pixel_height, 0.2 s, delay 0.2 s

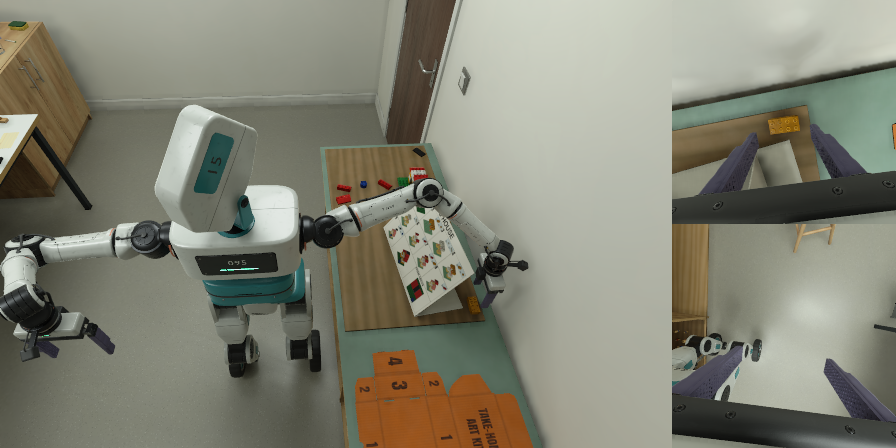R -620 1004 369, 0 100 0, -100 0 -8, 128. L 553 1223 669, 9 100 0, 5 0 -100, 81. Base. Camera 1336, 2 78 62, 100 -3 0

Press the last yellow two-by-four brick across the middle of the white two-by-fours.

L476298069501500502500
